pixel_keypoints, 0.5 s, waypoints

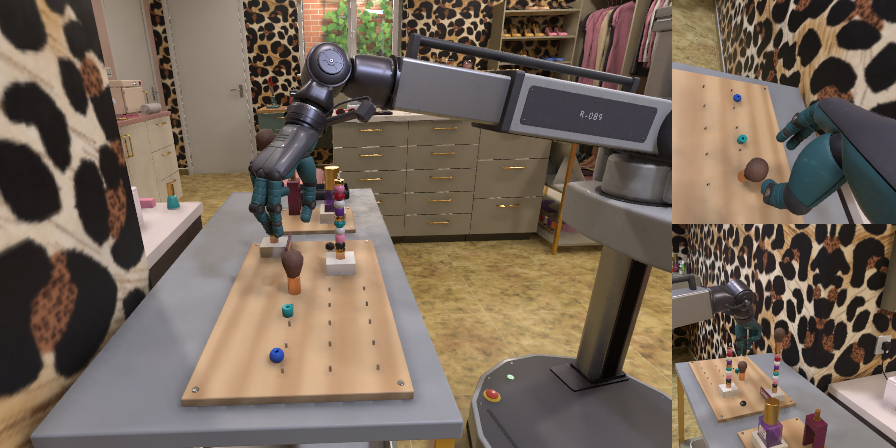R -68 -5 576, 4 93 37, -65 31 -70, 47, tips 15 17 122, 24 79 123, 6 79 123, -9 31 79, -18 32 70. Base. Camera 316, -2 -94 -35

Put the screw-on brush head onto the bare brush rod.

R449388510468499507439519509t500500500i500500500m500500500r500500499l500501500
